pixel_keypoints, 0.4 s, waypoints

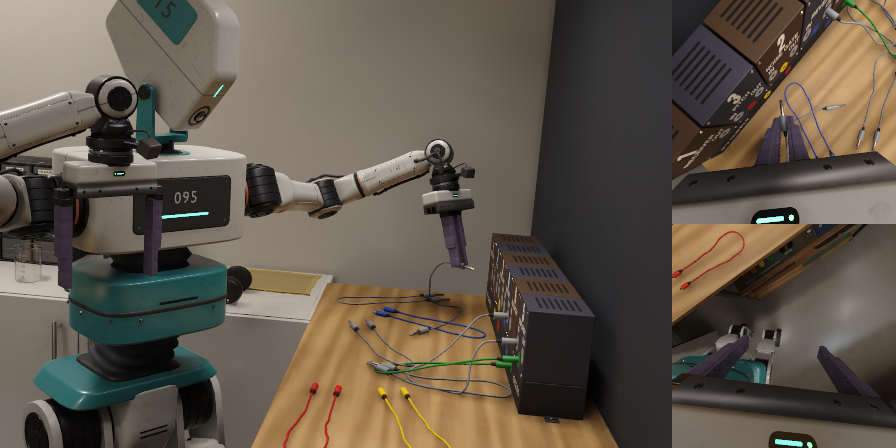R -336 73 1207, -6 98 18, -71 8 -70, 128. L 286 87 1890, 17 98 -8, -74 7 -66, 12. Base. Camera 552, 6 -98 -18

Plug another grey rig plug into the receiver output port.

R275452500 L612477528624549538625547537 B500500500
